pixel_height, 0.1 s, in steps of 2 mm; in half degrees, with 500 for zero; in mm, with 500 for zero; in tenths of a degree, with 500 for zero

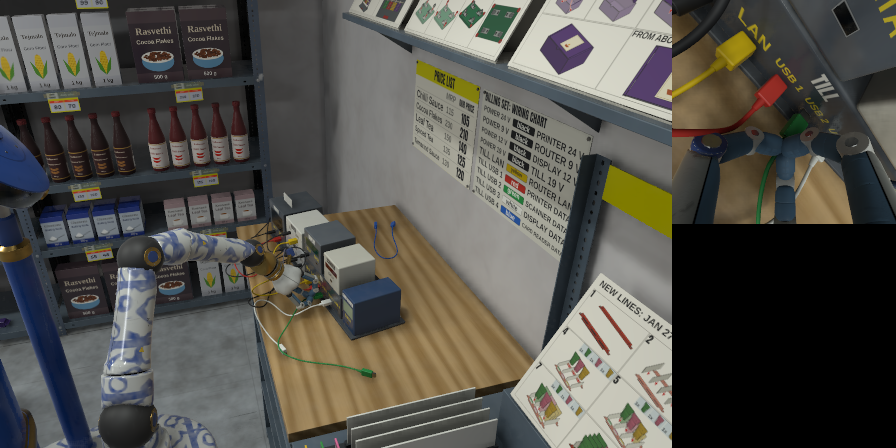R -86 908 1280, 60 76 25, 63 -26 -74, 0, tips 0 -9 134, 6 2 132, -7 6 134. Base. Camera 1790, -1 46 89, 100 2 0

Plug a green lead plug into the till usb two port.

R312296441500500500499t500506496i494497496m509493493
